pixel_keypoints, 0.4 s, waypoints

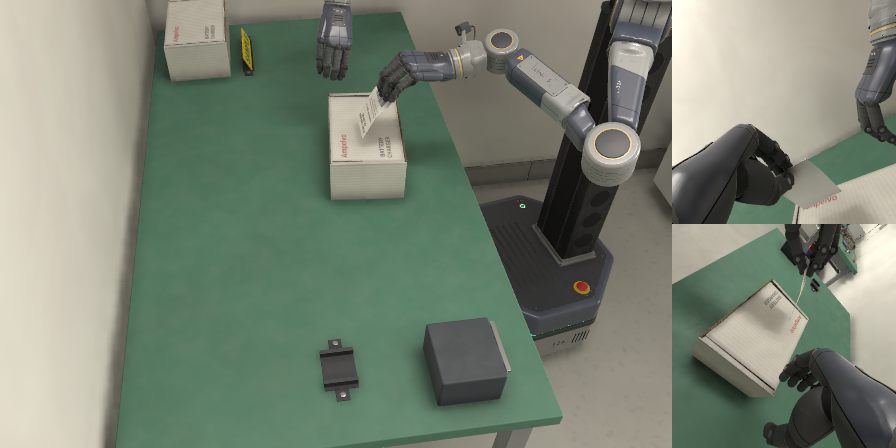R 3 -368 1522, -14 58 80, 3 81 -58, 55, tips 15 12 124, 21 82 126, 4 82 126, -12 82 122, -27 84 109. L 104 -274 1351, -65 55 52, 74 32 59, 0, tips 15 -43 123, 21 -54 125, 5 -56 125, -12 -53 121, -27 -53 109. Base. Camera 1019, -1 -69 -72

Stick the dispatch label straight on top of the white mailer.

R508198501500244502501279499t500500500i500500500m500500500r500500500 L573207544537269541530262542t501493498i500505498m500502499r500500500l500500500 B500500500
